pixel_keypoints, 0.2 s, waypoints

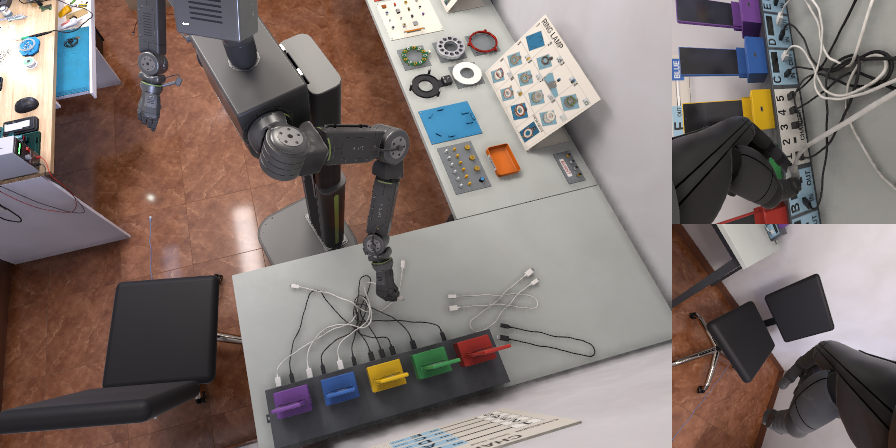R -616 -337 1293, -42 38 82, 9 92 -38, 15, tips 13 20 105, 13 59 105, 6 37 62, -8 34 55, -18 33 50. L 188 228 1210, 66 53 54, 41 -85 34, 2, tips 13 -28 104, 14 -49 105, 5 -38 53, -8 -36 48, -18 -35 43. Base. Camera 2103, -1 -38 -93

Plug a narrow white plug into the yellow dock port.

R319316500318343500318356500t500500500i500500500m500500499r500500500l500500499 L533587493553620486551625489t502489496i501511496m500500500r500500500l501501500 B500500500
